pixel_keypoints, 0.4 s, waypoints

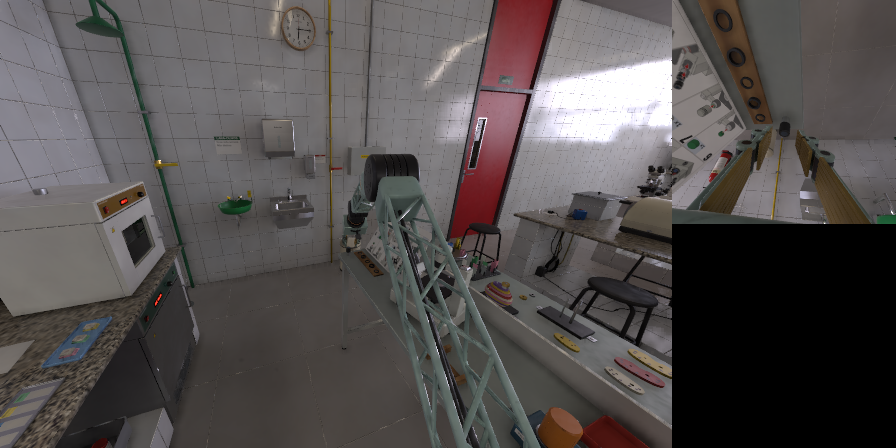R 88 110 1327, -4 54 84, -100 4 -7, 48. Base. Camera 713, 0 -93 -37

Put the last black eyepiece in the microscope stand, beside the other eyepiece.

R514522561517535557506536557 B500500500
